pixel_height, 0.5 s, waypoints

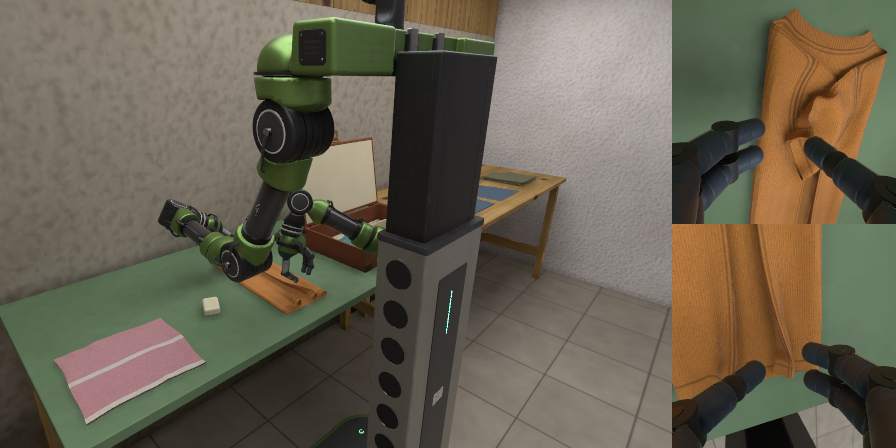R -99 581 1110, 21 95 22, 65 -31 70, 27, tips 0 -23 145, 12 22 147, -12 22 147. L -372 582 1244, 26 92 28, 63 -39 67, 29, tips 0 24 145, 12 -23 147, -12 -23 147. Base. Camera 665, 1 35 94, 100 -2 0

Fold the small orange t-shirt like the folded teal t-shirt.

R269248095481502517500t500499500i500500500m500500500 L216247096477498522501t500500500i500500500m500500500 B500500500
